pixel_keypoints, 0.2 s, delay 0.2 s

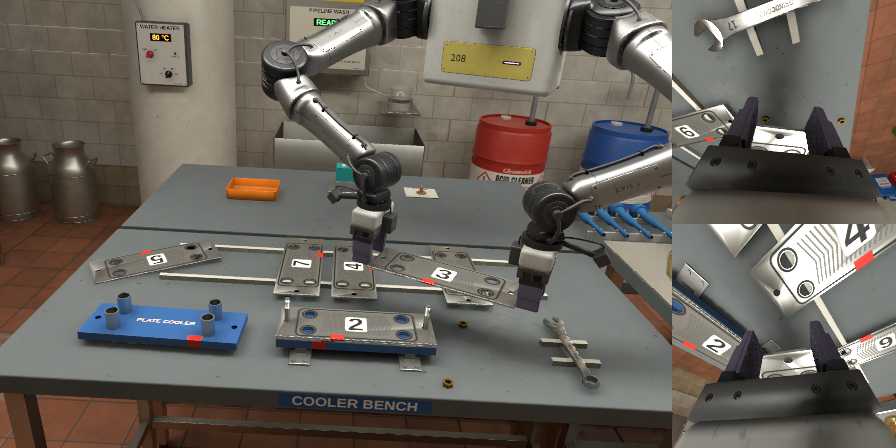R 69 56 1111, -7 91 41, 47 -34 81, 59. L 357 130 974, -4 93 38, -47 32 -82, 59. Base. Camera 606, 5 -92 -39

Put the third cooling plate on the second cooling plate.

R515476429507574427517550432 L689516485676620487675591488 B500500500
